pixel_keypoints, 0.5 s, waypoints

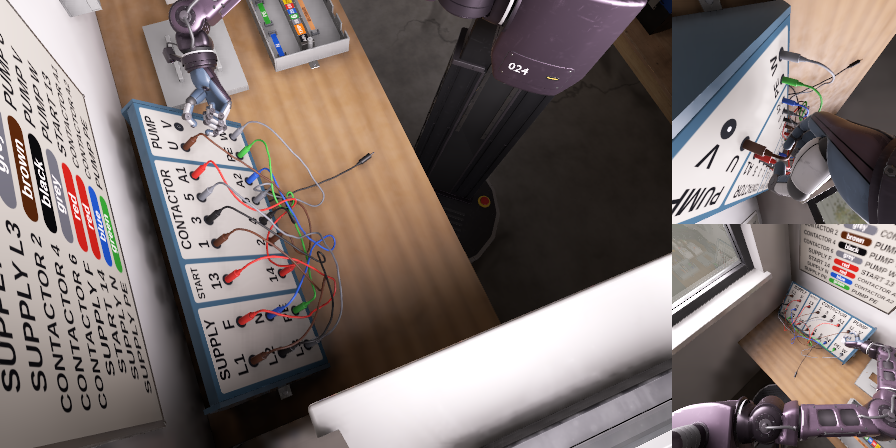R -262 -176 868, -30 93 -21, 70 36 61, 10, tips 14 24 90, 14 56 91, 5 36 64, -8 33 57, -18 32 50. Base. Camera 958, 4 -34 -94

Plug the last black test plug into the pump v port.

R431263478401344513414354507t500500500i500500500m500500499r500501498l500500500 B500500500
